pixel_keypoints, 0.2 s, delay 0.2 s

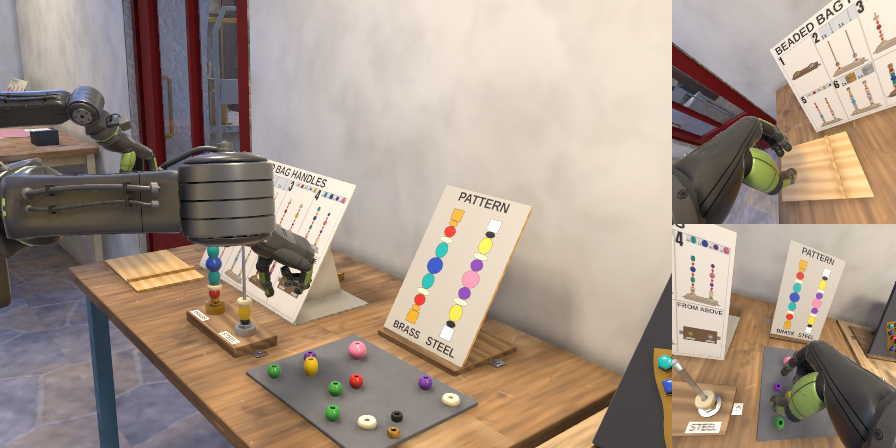R -85 107 1084, -11 84 54, 96 -6 29, 19, tips 15 23 124, 15 71 125, 6 43 74, -10 40 66, -21 39 59. L -443 -76 1475, -1 96 28, -60 22 -77, 25, tips 15 -27 125, 23 -67 125, 6 -66 126, -10 -40 66, -21 -39 60. Base. Camera 547, 2 -96 -27

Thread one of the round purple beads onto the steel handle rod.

R484562504459653495483645505t500500500i499500500m500500500r500500499l500500500 L300369500295451498313446502t500500500i500500500m500499499r500500500l501500499 B500500500
